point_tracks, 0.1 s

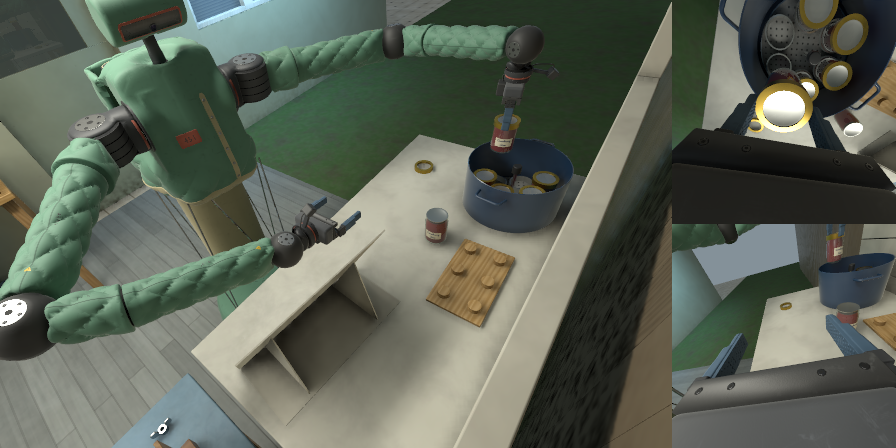R 10 -43 943, 63 -51 59, 77 36 -52, 110. L 513 -313 1020, 14 70 70, -43 68 -59, 71. Base. Camera 1621, -14 -70 -70
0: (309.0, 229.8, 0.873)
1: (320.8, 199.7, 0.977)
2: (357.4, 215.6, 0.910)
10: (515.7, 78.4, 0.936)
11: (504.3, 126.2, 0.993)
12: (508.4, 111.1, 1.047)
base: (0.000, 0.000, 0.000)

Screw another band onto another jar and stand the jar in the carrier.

0: (308.7, 230.1, 0.873)
1: (320.4, 199.9, 0.978)
2: (357.0, 215.9, 0.910)
10: (527.7, 76.9, 0.932)
11: (523.4, 124.1, 0.986)
12: (512.1, 111.0, 1.044)
